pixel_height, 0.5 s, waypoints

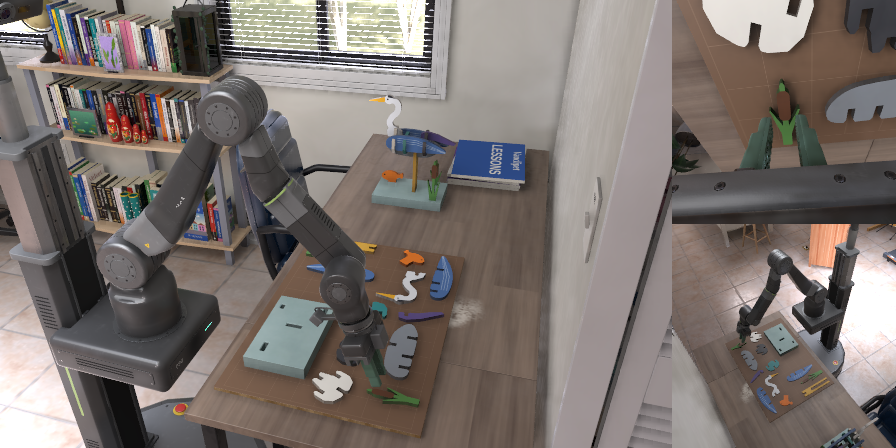R 58 886 876, 29 95 -11, 34 0 94, 23. Base. Camera 952, -1 52 86, 100 3 0

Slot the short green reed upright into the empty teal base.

R377389024501500500500
